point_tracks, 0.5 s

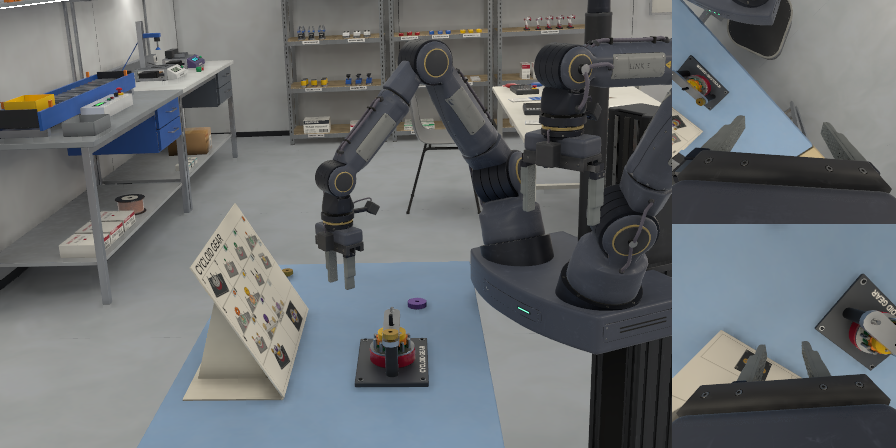R 11 119 1842, 5 95 29, 59 21 -78, 50. L 352 -22 1352, 5 96 29, 65 19 -74, 110. Base. Camera 775, -5 -95 -29
0: (337.2, 225.2, 1.807)
1: (330.5, 274.6, 1.869)
2: (350.0, 282.9, 1.815)
10: (561.3, 133.5, 1.317)
11: (595.2, 216.5, 1.304)
12: (525.7, 201.7, 1.400)
base: (0.000, 0.000, 0.000)

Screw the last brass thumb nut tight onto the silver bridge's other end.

0: (315.0, 217.0, 1.938)
1: (305.4, 265.1, 1.991)
2: (331.4, 269.0, 1.956)
10: (561.0, 133.4, 1.318)
11: (595.0, 216.3, 1.304)
12: (525.6, 201.7, 1.400)
